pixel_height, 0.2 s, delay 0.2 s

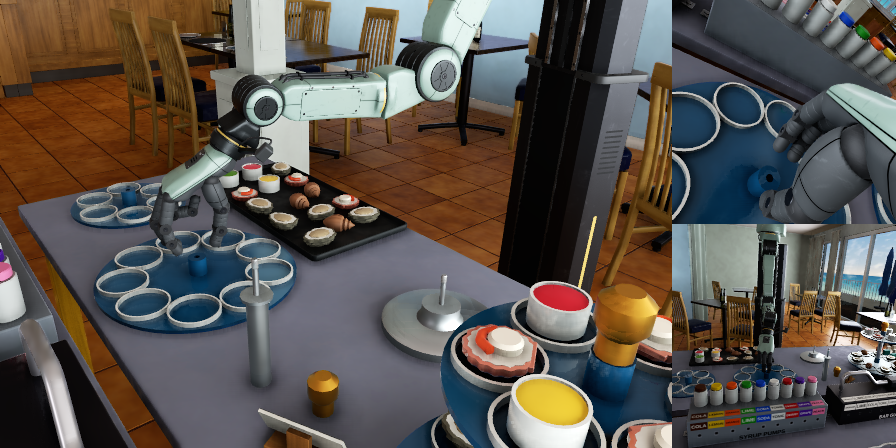R -236 447 877, 0 100 0, -95 0 -31, 45, tips 20 24 149, 31 88 150, 8 88 150, -13 48 80. Base. Camera 517, 1 43 90, 100 -1 0

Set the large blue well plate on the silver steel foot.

R195245058500500500490t500506500i500495500m500495500r500500500
